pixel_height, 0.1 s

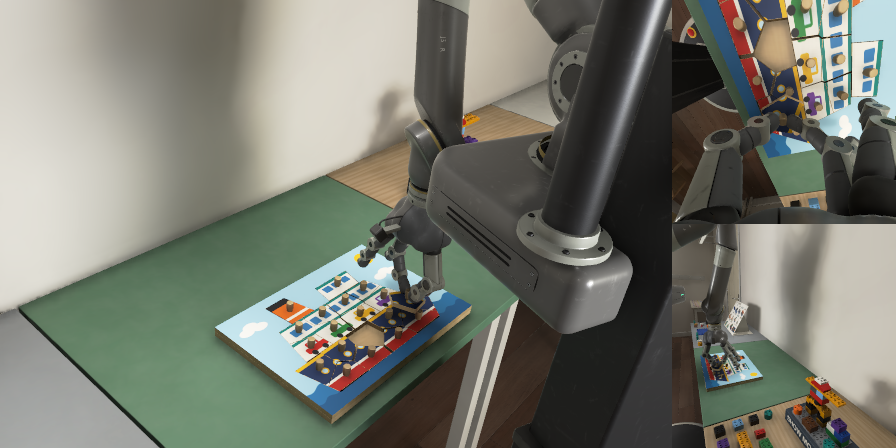R 190 697 951, 0 100 0, -51 0 86, 7, tips 0 -18 175, 30 103 173, 0 13 177, -30 102 174. Base. Camera 782, 4 52 85, 100 -9 0

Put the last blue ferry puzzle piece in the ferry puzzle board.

R389296084500465500493t500508497i500497502m500487494r500506496 B500500500
